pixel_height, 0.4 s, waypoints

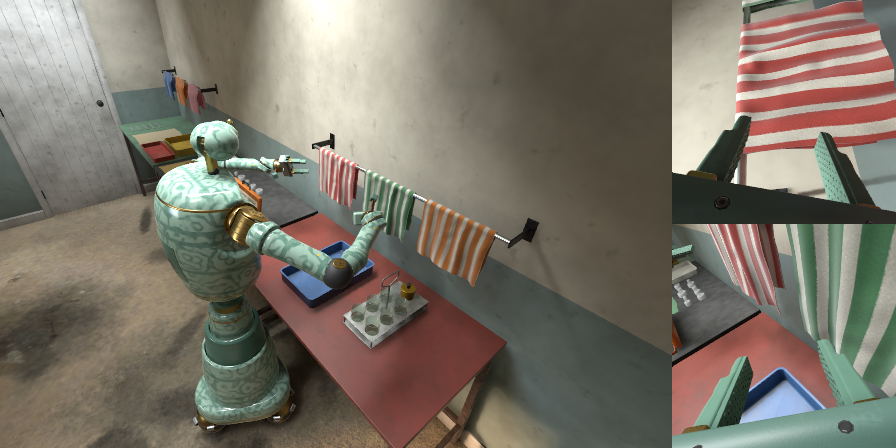R 125 738 1207, -11 38 92, 99 0 12, 60. L -140 690 1571, 98 -7 -19, 14 91 40, 59. Base. Camera 1084, 1 55 84, 100 -2 0

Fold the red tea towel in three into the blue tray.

R362213346 L302173355573513499500 B500500500
